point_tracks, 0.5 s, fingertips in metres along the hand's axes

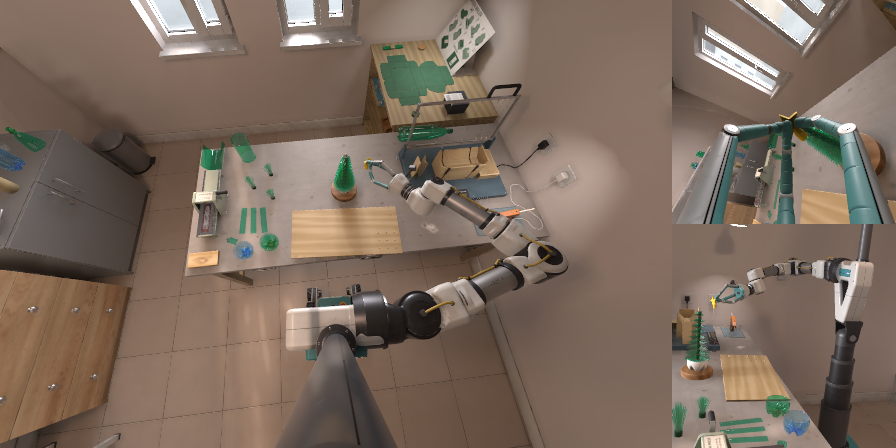R 140 -259 965, -63 -62 46, 13 49 86, 11, tips 0 -3 198, 17 14 200, 10 -1 191. Base. Camera 1156, -1 -37 -93
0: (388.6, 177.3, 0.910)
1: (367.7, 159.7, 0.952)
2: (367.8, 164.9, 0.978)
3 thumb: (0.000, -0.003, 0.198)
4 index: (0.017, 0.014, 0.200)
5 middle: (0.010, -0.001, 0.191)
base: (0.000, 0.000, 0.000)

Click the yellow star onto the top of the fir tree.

0: (385.3, 167.4, 0.906)
1: (360.7, 151.9, 0.929)
2: (361.1, 154.3, 0.948)
3 thumb: (0.000, 0.006, 0.195)
4 index: (0.002, 0.001, 0.194)
5 middle: (0.000, 0.000, 0.195)
